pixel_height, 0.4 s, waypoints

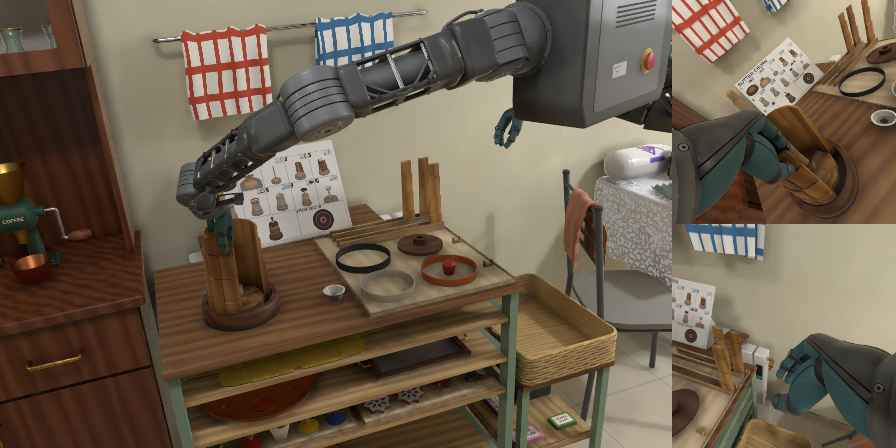R 455 478 1683, -40 91 -12, -29 0 96, 24, tips 15 28 124, 24 66 125, 6 66 126, -10 41 66. L -298 541 1228, -2 100 8, 2 8 -100, 5, tips 16 -36 124, 24 -56 126, 6 -56 126, -10 -43 56. Base. Camera 749, -3 38 92, 100 8 0

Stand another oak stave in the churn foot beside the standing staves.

R503141271500500500501i500500500r500500500 L224244209500500500520t500509500i500488500m500490500r500501505 B500500500
